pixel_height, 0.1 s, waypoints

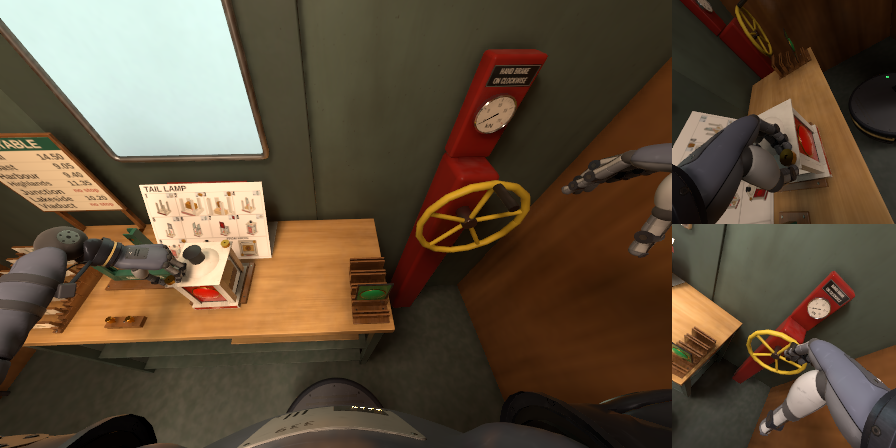R 387 238 220, 0 100 0, -5 0 100, 96, tips 15 -12 123, 21 106 124, 4 106 125, -13 107 122, -28 104 102. L -461 576 287, 0 100 0, -95 0 -32, 23, tips 18 -27 124, 23 -64 124, 7 -64 125, -10 -40 62, -21 -40 56. Base. Camera 770, 0 76 65, 100 0 0

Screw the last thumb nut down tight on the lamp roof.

R604214532500500500500t500500500i500500500 L170279193500424500500t499498500i500499500m500499500r500499499l500500500 B500500501
